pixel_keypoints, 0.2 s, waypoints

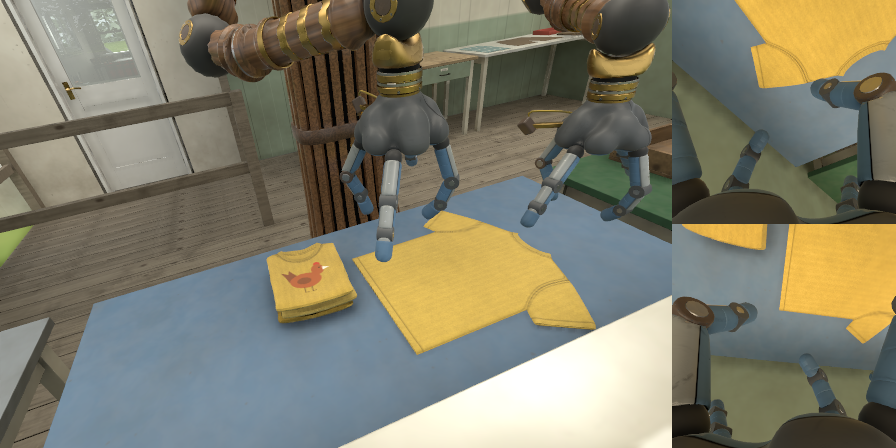R 106 -29 560, 11 83 54, 95 7 -31, 79, tips 0 -56 179, 146 0 157, 0 43 179, -146 0 157. L 446 -39 619, 13 86 50, -46 -39 80, 79, tips 0 56 179, 146 0 157, 0 -43 179, -146 0 157. Base. Camera 586, -11 -84 -54

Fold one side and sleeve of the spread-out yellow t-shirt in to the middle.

R563372503543474501588481502t500513499i500500500m500487499r500500500 L763369493725456481769478510t500487500i500500500m500513500r500500500 B500500500
